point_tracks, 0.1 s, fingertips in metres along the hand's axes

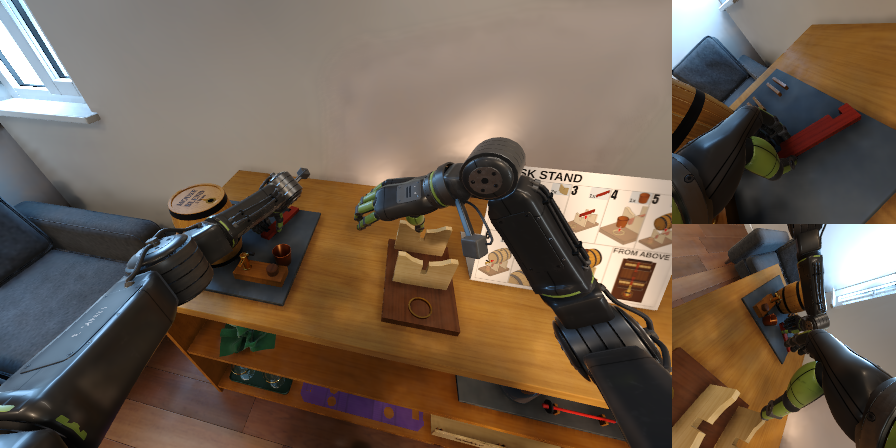R 108 3 525, 5 36 93, -99 -7 8, 96, tips 16 -12 123, 21 105 124, 4 106 126, -13 107 122, -28 103 103. L -194 8 797, 5 69 73, 87 33 -37, 24, tips 16 -26 124, 21 -66 126, 4 -66 125, -13 -65 122, -28 -62 110. Base. Head 2 41. Camera 571, 0 -75 -66
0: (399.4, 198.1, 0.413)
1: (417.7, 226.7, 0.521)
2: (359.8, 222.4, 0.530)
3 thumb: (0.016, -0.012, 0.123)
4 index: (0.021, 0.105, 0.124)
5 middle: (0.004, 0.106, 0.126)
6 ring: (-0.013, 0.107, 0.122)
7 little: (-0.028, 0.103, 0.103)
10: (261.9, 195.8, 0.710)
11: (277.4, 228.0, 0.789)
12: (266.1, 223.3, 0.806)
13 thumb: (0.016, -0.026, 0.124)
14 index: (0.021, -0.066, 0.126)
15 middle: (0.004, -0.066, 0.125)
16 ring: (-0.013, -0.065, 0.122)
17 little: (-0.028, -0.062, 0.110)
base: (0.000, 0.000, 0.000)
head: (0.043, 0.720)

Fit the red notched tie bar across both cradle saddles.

0: (399.3, 198.0, 0.413)
1: (417.8, 226.7, 0.521)
2: (359.8, 222.5, 0.530)
5 middle: (0.004, 0.106, 0.125)
7 little: (-0.029, 0.104, 0.103)
10: (261.2, 192.4, 0.704)
11: (275.0, 224.5, 0.785)
12: (267.4, 221.3, 0.796)
13 thumb: (0.017, -0.052, 0.116)
14 index: (0.020, -0.051, 0.121)
15 middle: (0.005, -0.060, 0.123)
16 ring: (-0.013, -0.061, 0.121)
